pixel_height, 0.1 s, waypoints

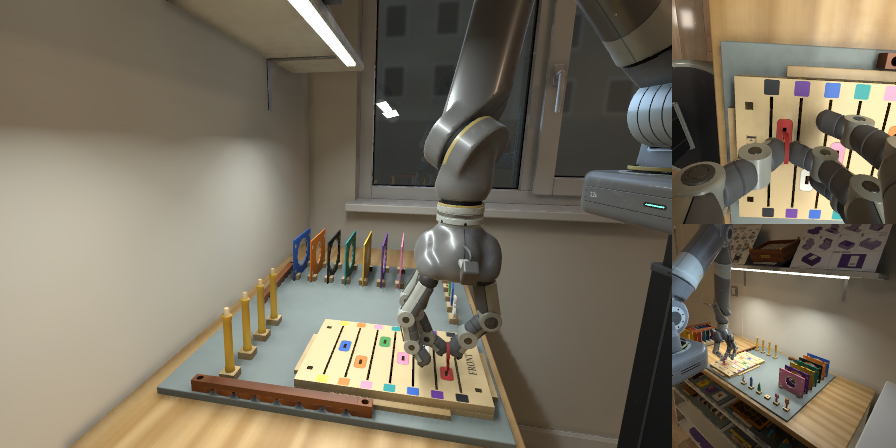R 165 278 483, 0 100 0, -98 0 21, 0, tips 0 -10 175, 30 37 178, 0 12 176, -30 37 178. Base. Camera 361, 0 21 98, 100 -1 0

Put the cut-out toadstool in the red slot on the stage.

R448350068501499503500t500513494i500500500m500486494r500500500 B501500500
